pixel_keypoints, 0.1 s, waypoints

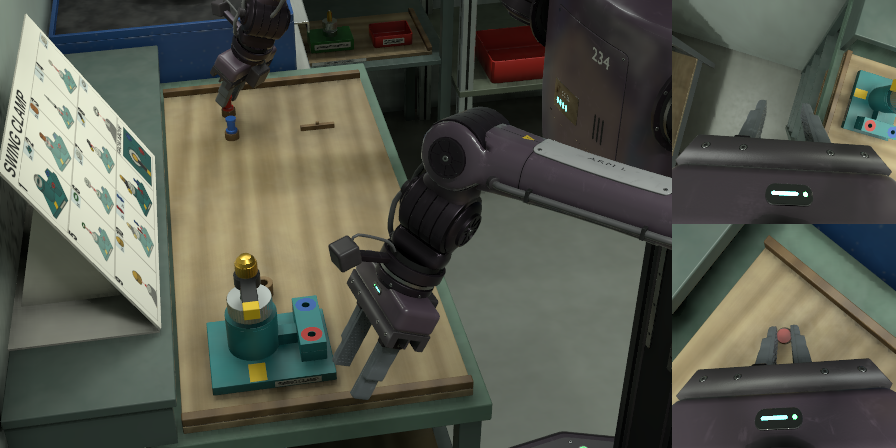R -193 -228 1970, -37 54 75, 60 -48 64, 16. L 19 158 1188, -41 82 39, -35 -54 77, 45. Base. Camera 1010, -3 -81 -58

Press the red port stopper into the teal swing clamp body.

R412238498388307501395301495 L566584500506689500528747500 B500501500
